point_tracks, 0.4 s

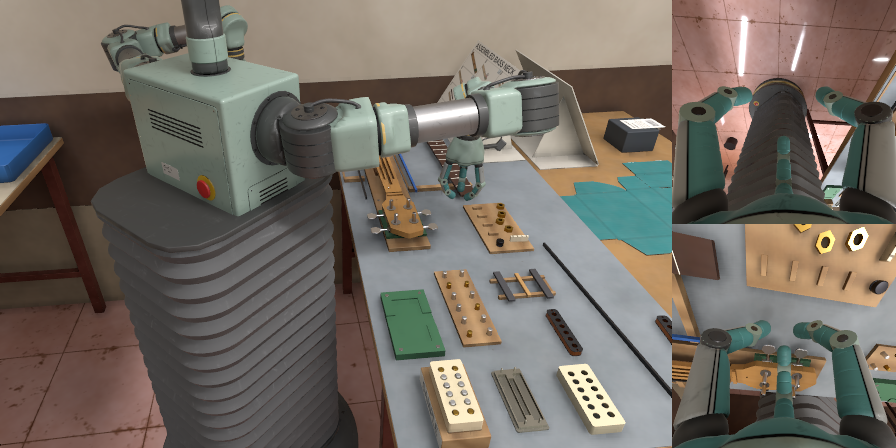R 305 -78 1254, 2 84 55, -27 53 -80, 29, tips 0 -26 146, 18 11 146, -18 10 146. L -272 -320 1458, 3 84 54, 76 -37 53, 80, tips 0 48 147, 42 -24 146, -41 -24 146. Base. Camera 709, -2 -84 -55
0: (465.1, 146.3, 1.188)
1: (460.0, 186.5, 1.273)
2: (458.5, 196.0, 1.234)
3: (0.000, -0.026, 0.146)
4: (0.018, 0.011, 0.146)
5: (-0.018, 0.010, 0.146)
10: (234.2, 68.9, 1.392)
11: (254.8, 106.6, 1.484)
12: (224.6, 115.5, 1.431)
13: (0.000, 0.048, 0.147)
14: (0.042, -0.024, 0.146)
15: (-0.041, -0.024, 0.146)
base: (0.000, 0.000, 0.000)

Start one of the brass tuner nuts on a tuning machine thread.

0: (482.0, 145.4, 1.205)
1: (474.7, 185.7, 1.288)
2: (475.9, 193.8, 1.254)
3: (0.000, -0.020, 0.145)
4: (0.016, 0.009, 0.145)
5: (-0.016, 0.009, 0.145)
10: (234.2, 68.9, 1.393)
11: (254.8, 106.7, 1.484)
12: (224.6, 115.6, 1.431)
15: (-0.042, -0.024, 0.146)
